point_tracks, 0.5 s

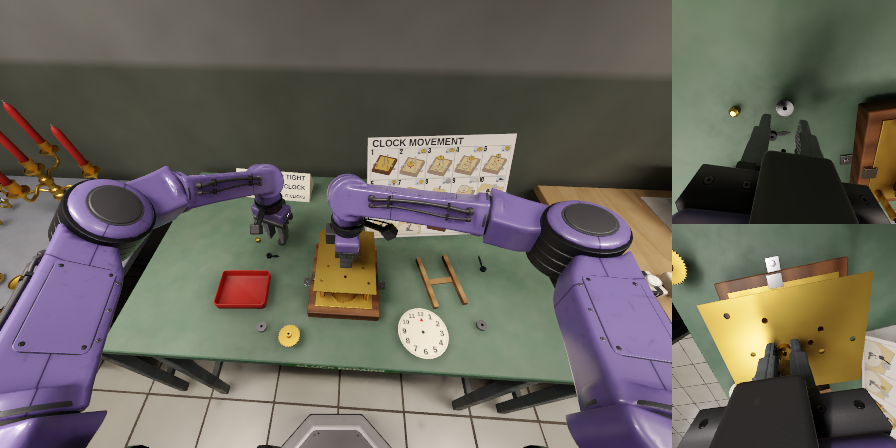R 25 85 669, 0 64 76, 6 -76 64, 18. L -170 32 809, 0 64 77, 92 30 -25, 33. Base. Head 0 50. Camera 696, 0 -64 -77
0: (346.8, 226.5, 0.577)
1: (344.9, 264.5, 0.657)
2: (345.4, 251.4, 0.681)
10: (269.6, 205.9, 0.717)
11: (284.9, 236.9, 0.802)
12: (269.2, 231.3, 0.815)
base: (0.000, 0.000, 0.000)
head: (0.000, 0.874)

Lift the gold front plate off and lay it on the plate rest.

0: (387.3, 216.1, 0.564)
1: (380.4, 253.1, 0.649)
2: (379.6, 246.1, 0.662)
10: (251.7, 205.3, 0.629)
11: (259.9, 245.4, 0.704)
12: (264.7, 229.1, 0.738)
